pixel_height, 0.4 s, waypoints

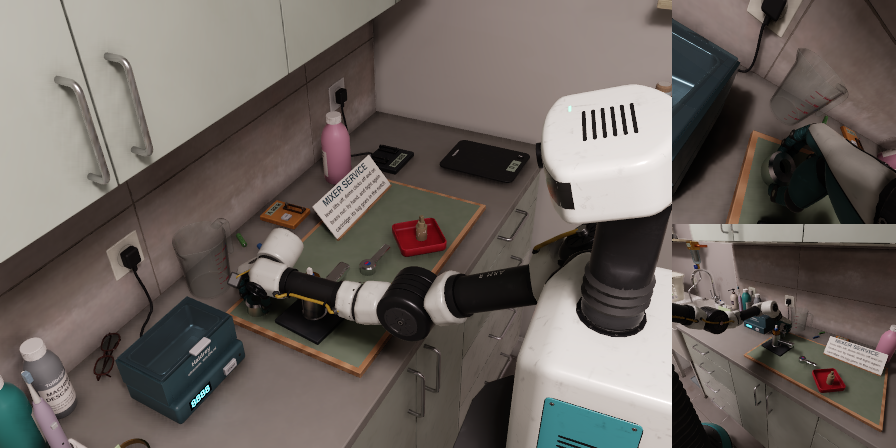R -244 985 1085, -1 100 1, -65 -1 76, 41, tips 15 19 124, 24 75 125, 6 74 125, -10 40 61, -21 40 55. Base. Camera 1022, -4 59 81, 100 7 0

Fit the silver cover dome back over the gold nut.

R253283089500500500484t505545482i497475494m499477492r500500497l500500497 B500500500
